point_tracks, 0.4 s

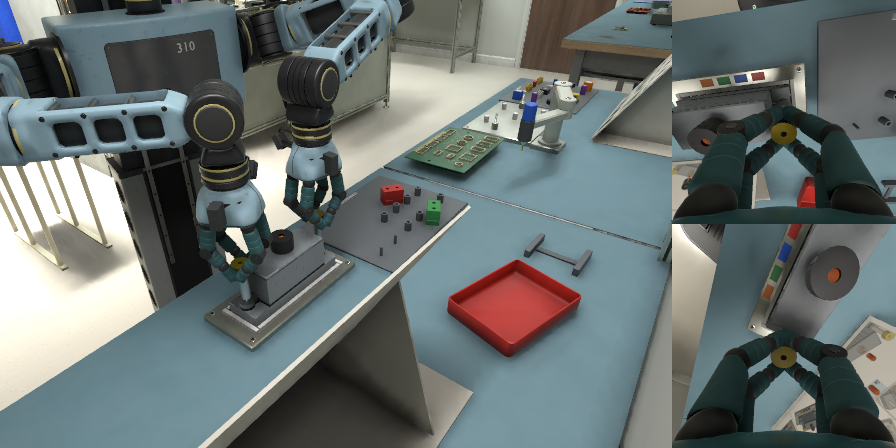R -135 58 657, 2 84 54, 98 8 -16, 0, tips 19 -2 130, 19 4 131, -19 7 130, -19 -6 131. L -33 -13 768, 2 84 54, 71 -39 58, 0, tips 19 5 131, 19 -7 131, -19 -6 131, -19 6 131. Base. Camera 508, -2 -84 -53
0: (227.3, 189.3, 0.593)
1: (233.1, 263.5, 0.659)
2: (246.6, 264.8, 0.655)
3: (0.019, -0.002, 0.130)
4: (0.019, 0.004, 0.131)
5: (-0.019, 0.007, 0.130)
6: (-0.019, -0.006, 0.131)
10: (311.6, 147.6, 0.703)
11: (319.8, 212.9, 0.773)
12: (310.8, 217.5, 0.762)
13: (0.019, 0.005, 0.131)
14: (0.019, -0.007, 0.131)
15: (-0.019, -0.006, 0.131)
16: (-0.019, 0.006, 0.131)
base: (0.000, 0.000, 0.000)

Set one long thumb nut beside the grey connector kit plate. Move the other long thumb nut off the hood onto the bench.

0: (226.6, 186.0, 0.591)
1: (232.6, 260.7, 0.657)
2: (246.0, 262.0, 0.654)
3: (0.019, 0.002, 0.128)
4: (0.019, -0.005, 0.126)
5: (-0.019, -0.001, 0.127)
6: (-0.019, 0.004, 0.127)
10: (311.6, 144.0, 0.700)
11: (319.8, 210.0, 0.770)
12: (310.8, 214.5, 0.759)
13: (0.018, 0.000, 0.129)
14: (0.019, 0.001, 0.128)
15: (-0.019, 0.001, 0.128)
16: (-0.019, 0.000, 0.128)
